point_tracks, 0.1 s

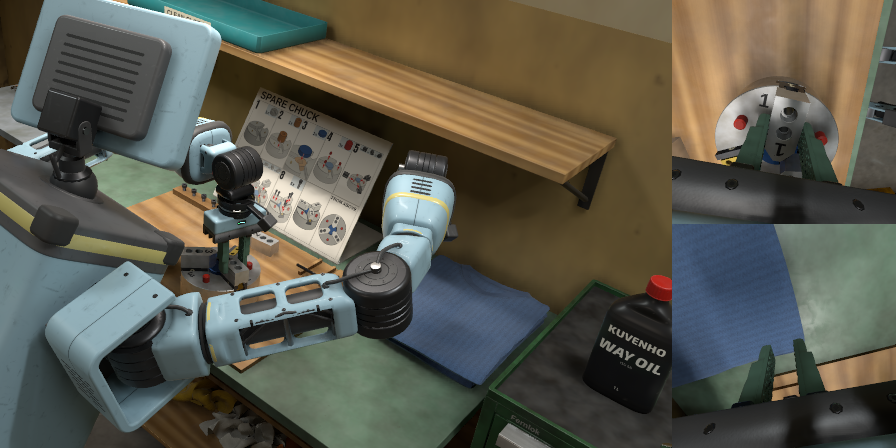R 131 90 1336, -11 86 50, -67 30 -67, 22. L -202 78 1394, -11 86 50, -79 22 -57, 31. Base. Camera 893, 11 -86 -50
0: (415.5, 215.7, 1.276)
1: (411.5, 267.2, 1.350)
2: (398.1, 274.9, 1.322)
10: (234.6, 209.4, 1.334)
11: (220.5, 266.0, 1.379)
12: (243.3, 259.4, 1.408)
base: (0.000, 0.000, 0.000)

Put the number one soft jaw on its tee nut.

0: (415.4, 215.7, 1.276)
1: (411.5, 267.3, 1.350)
2: (398.0, 274.9, 1.322)
10: (233.9, 209.4, 1.332)
11: (226.9, 264.1, 1.386)
12: (235.8, 261.5, 1.397)
